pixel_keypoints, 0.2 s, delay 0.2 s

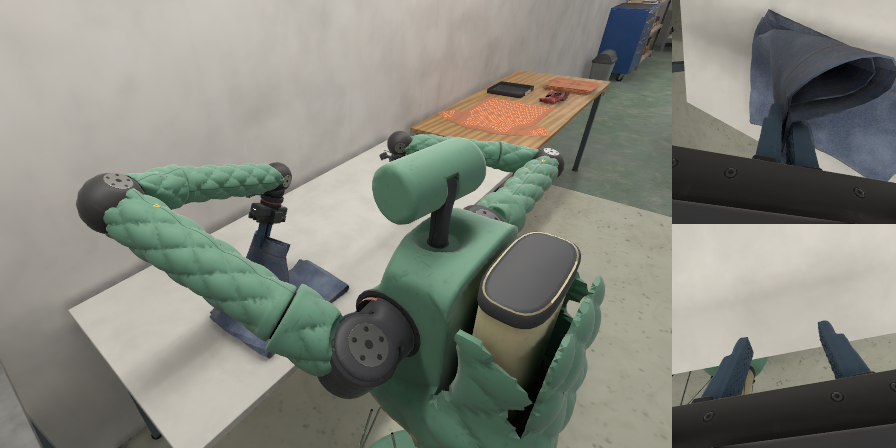R 234 -111 1520, 4 83 55, 67 -44 60, 67. L -229 56 1230, -26 94 23, 61 -2 79, 7. Base. Camera 955, -5 -83 -56

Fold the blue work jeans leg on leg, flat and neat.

R561413500553462500566449500 L449479547440531536436531543 B500500500
